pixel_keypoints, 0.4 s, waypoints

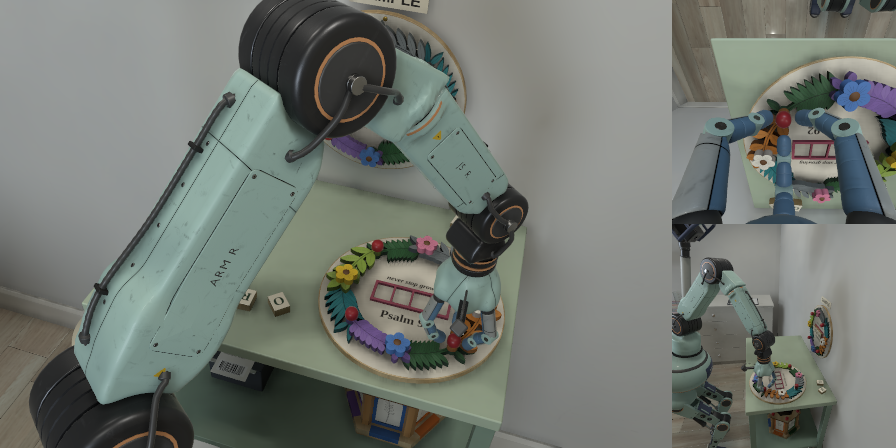R 180 162 953, -3 74 67, -68 -51 53, 30, tips 0 -23 146, 20 12 146, -20 11 147. Base. Camera 812, 4 -74 -67

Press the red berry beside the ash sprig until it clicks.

R630586509631682507603650509t500500500i500500500m500500500 B500500500
